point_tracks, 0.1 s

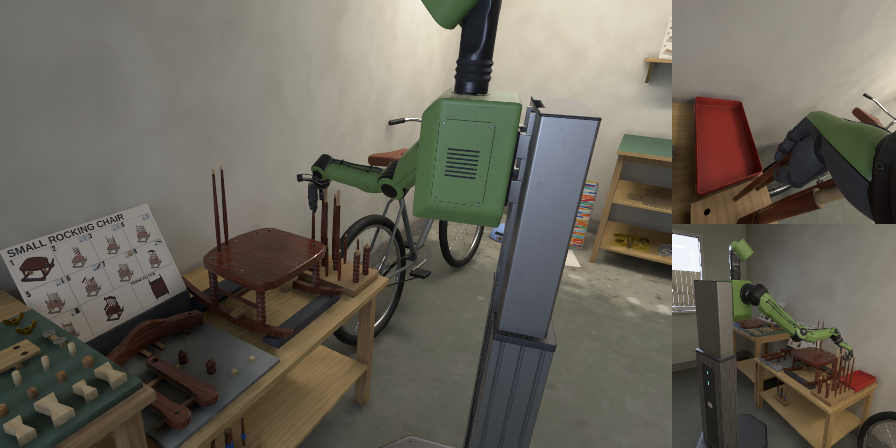R -81 -61 1697, -4 89 45, -18 -45 87, 8, tips 15 35 125, 24 57 126, 7 59 125, -10 40 66. Base. Camera 838, 3 -92 -39
0: (313.7, 176.0, 1.643)
1: (313.6, 208.1, 1.685)
2: (312.5, 204.8, 1.710)
3: (0.015, 0.035, 0.125)
4: (0.024, 0.057, 0.126)
5: (0.007, 0.059, 0.125)
6: (-0.010, 0.040, 0.066)
base: (0.000, 0.000, 0.000)

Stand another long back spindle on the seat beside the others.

0: (313.7, 176.0, 1.643)
1: (313.4, 207.6, 1.689)
2: (312.7, 205.3, 1.706)
3: (0.015, 0.040, 0.125)
4: (0.024, 0.050, 0.125)
5: (0.007, 0.053, 0.125)
